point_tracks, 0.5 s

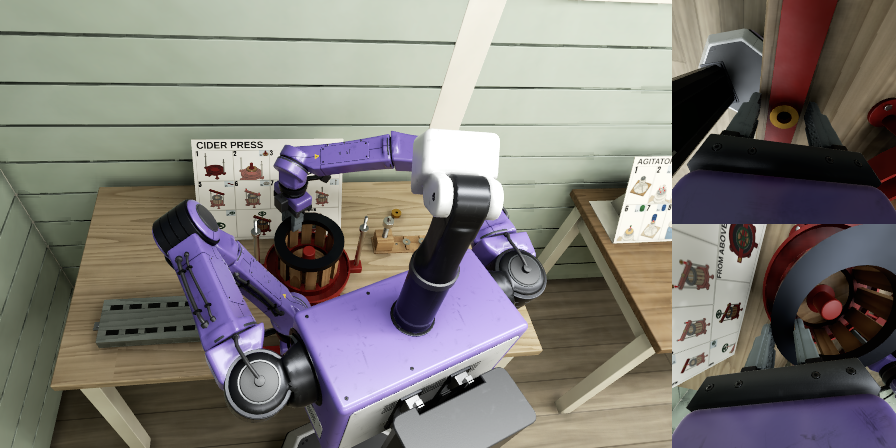R -116 -7 1287, -9 63 77, 65 63 -43, 29. L -119 328 1245, -9 62 78, -12 -78 61, 62. Base. Camera 1198, 9 -62 -78
0: (292.0, 189.1, 1.194)
1: (285.1, 214.4, 1.297)
2: (296.5, 226.2, 1.276)
10: (289.0, 330.8, 1.152)
11: (287.0, 337.4, 1.270)
12: (289.0, 367.9, 1.220)
base: (0.000, 0.000, 0.000)

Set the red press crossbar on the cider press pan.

0: (292.1, 187.8, 1.189)
1: (283.3, 211.2, 1.296)
2: (298.5, 226.6, 1.269)
10: (289.0, 329.2, 1.146)
11: (287.4, 341.8, 1.255)
12: (288.6, 360.3, 1.224)
